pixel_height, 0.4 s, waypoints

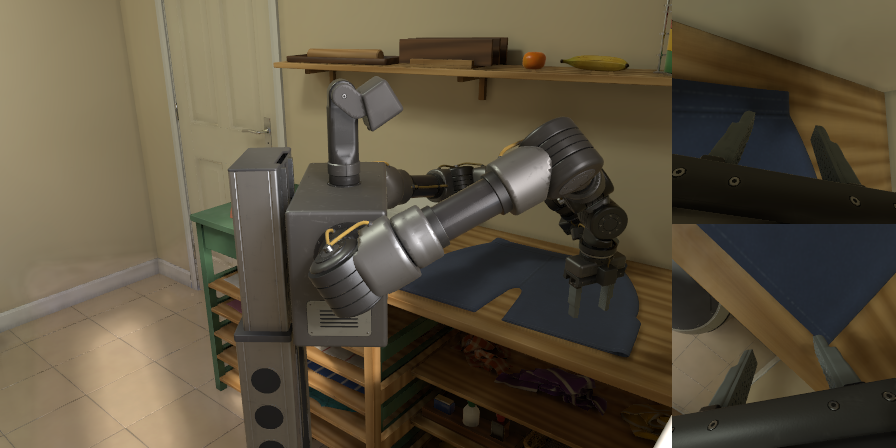R 508 594 1090, 2 100 8, 95 -5 30, 64. L 711 618 1495, 67 74 9, 55 -41 -73, 64. Base. Camera 704, -1 34 94, 100 4 0

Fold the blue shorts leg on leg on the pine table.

R605317082505556501501 L608248070510489521500 B500500500
